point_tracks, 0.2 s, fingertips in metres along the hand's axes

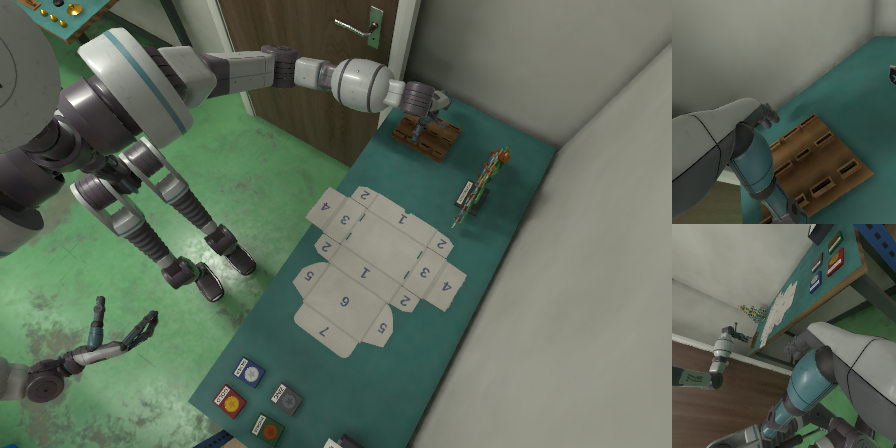R -589 241 1084, 25 -90 35, 93 32 16, 119, tips 21 -14 152, 30 130 154, 6 130 155. L 319 -345 1318, 1 34 94, -63 73 -26, 119, tips 21 29 142, 30 -145 144, 6 -146 145. Base. Camera 1183, 0 -34 -94
0: (105.7, 352.0, 1.041)
1: (100.0, 301.4, 1.073)
2: (150.4, 315.6, 1.095)
3 thumb: (0.021, -0.014, 0.152)
4 index: (0.030, 0.130, 0.154)
5 middle: (0.006, 0.130, 0.155)
10: (436.8, 99.4, 1.206)
11: (416.7, 135.6, 1.300)
12: (439.8, 108.8, 1.336)
13 thumb: (0.021, 0.029, 0.142)
14 index: (0.030, -0.145, 0.144)
15 middle: (0.006, -0.146, 0.145)
base: (0.000, 0.000, 0.000)

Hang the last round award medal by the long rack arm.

0: (105.7, 352.0, 1.042)
1: (100.0, 301.4, 1.073)
2: (150.3, 315.5, 1.095)
10: (436.0, 93.0, 1.171)
11: (413.7, 129.5, 1.267)
12: (440.7, 104.4, 1.301)
13 thumb: (0.021, 0.031, 0.141)
14 index: (0.030, -0.147, 0.143)
15 middle: (0.006, -0.148, 0.144)
